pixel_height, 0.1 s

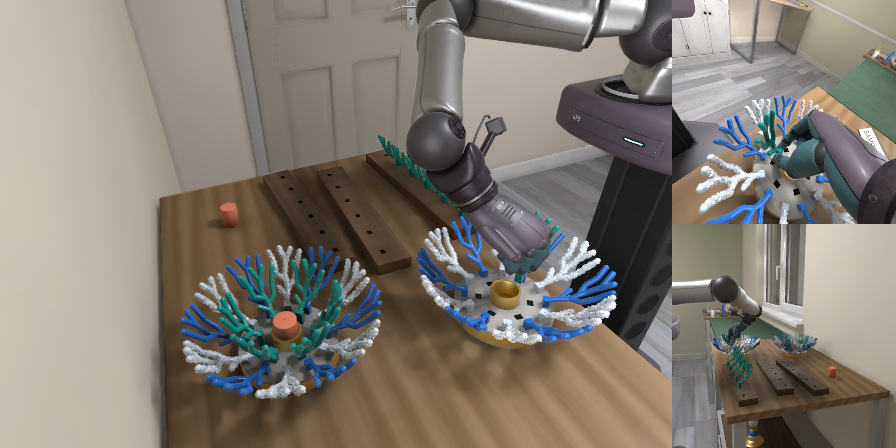R 255 430 498, 23 95 19, 69 -2 -73, 0, tips 16 37 124, 16 58 125, 6 45 63, -10 43 56, -22 42 51. Base. Camera 508, -3 57 82, 100 6 0

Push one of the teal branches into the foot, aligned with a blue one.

R519264073500499502500t502514495i502486495m500500500r500500500l500500500 B500500500
